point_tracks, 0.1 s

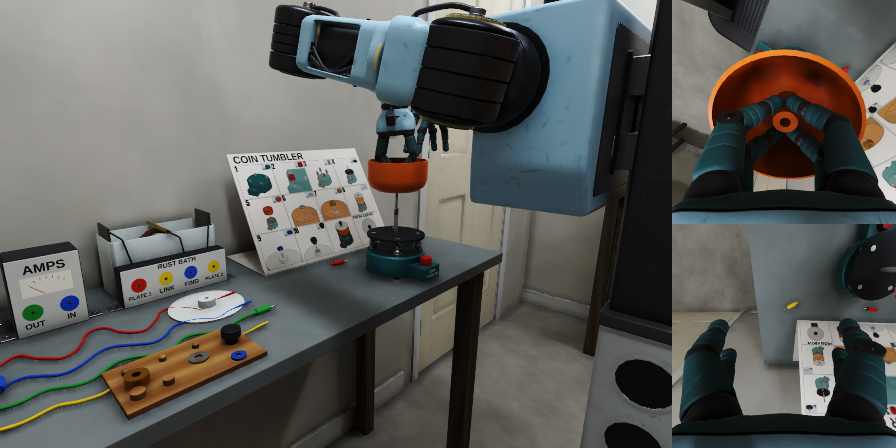R 245 -206 1061, 1 97 23, -72 17 -67, 112, tips 19 -66 131, 19 66 131, -19 66 131, -19 -66 131. L 138 -117 878, 8 97 21, -96 2 29, 0, tips 19 9 131, 19 -8 131, -19 -7 130, -19 9 131. Base. Camera 321, -1 -97 -23
0: (428.0, 99.8, 1.033)
1: (439.1, 145.5, 1.105)
2: (411.5, 147.2, 1.017)
3: (0.019, -0.066, 0.131)
4: (0.019, 0.066, 0.131)
5: (-0.019, 0.066, 0.131)
6: (-0.019, -0.066, 0.131)
10: (394.4, 114.7, 0.852)
11: (392.6, 170.6, 0.881)
12: (401.7, 170.1, 0.875)
13: (0.019, 0.009, 0.131)
14: (0.019, -0.008, 0.131)
15: (-0.019, -0.007, 0.130)
16: (-0.019, 0.009, 0.131)
base: (0.000, 0.000, 0.000)

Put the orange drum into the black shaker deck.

0: (428.1, 99.7, 1.033)
1: (439.3, 145.5, 1.105)
2: (411.6, 147.2, 1.017)
10: (394.2, 116.2, 0.853)
11: (392.5, 172.0, 0.882)
12: (401.6, 171.5, 0.876)
13: (0.018, 0.009, 0.131)
14: (0.019, -0.006, 0.130)
15: (-0.019, -0.008, 0.130)
16: (-0.019, 0.007, 0.130)
